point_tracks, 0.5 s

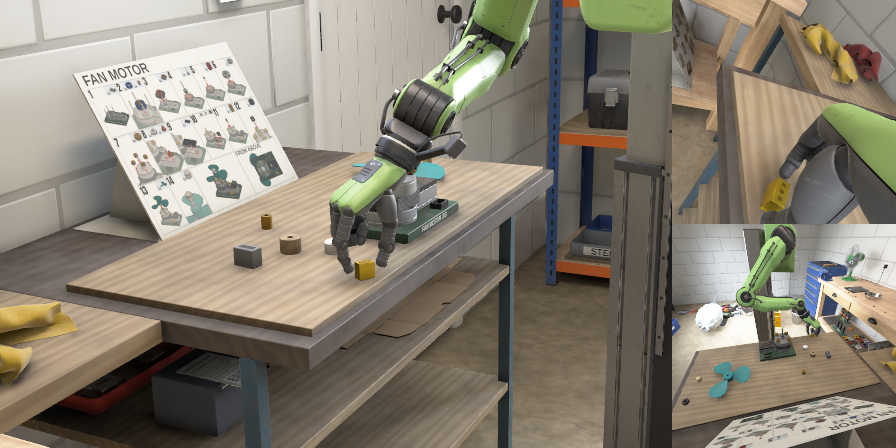R 39 50 1400, 2 96 29, -89 15 -43, 21, tips 15 21 125, 15 72 126, 6 44 74, -10 40 66. Base. Camera 491, -4 -96 -29
0: (362.4, 174.1, 1.366)
1: (377.0, 256.9, 1.409)
2: (350.3, 262.0, 1.391)
3: (0.015, 0.021, 0.125)
4: (0.015, 0.072, 0.126)
5: (0.006, 0.044, 0.074)
6: (-0.010, 0.040, 0.066)
base: (0.000, 0.000, 0.000)

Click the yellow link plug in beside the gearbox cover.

0: (362.5, 174.0, 1.366)
1: (370.3, 258.1, 1.405)
2: (357.4, 260.5, 1.396)
3: (0.014, 0.032, 0.125)
4: (0.015, 0.059, 0.126)
6: (-0.010, 0.041, 0.066)
